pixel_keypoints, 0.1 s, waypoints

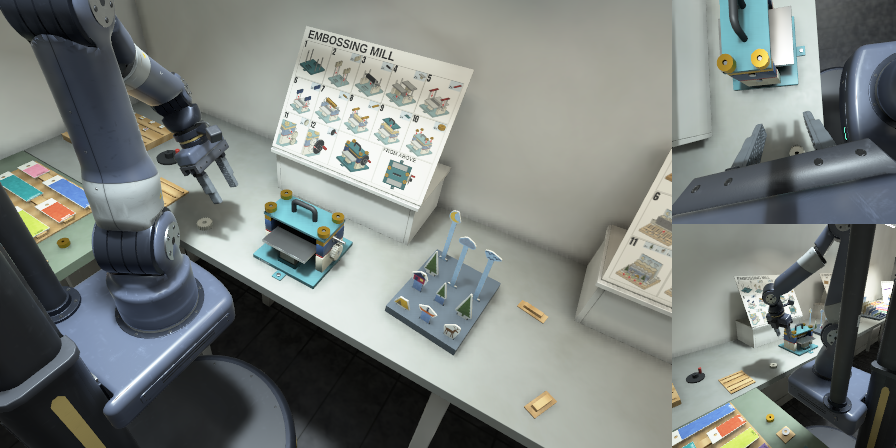R -248 -76 929, 34 79 52, -35 62 -71, 55. Base. Camera 702, 5 -75 -66

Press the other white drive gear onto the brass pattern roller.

R335404577378452559361480561 B500500500
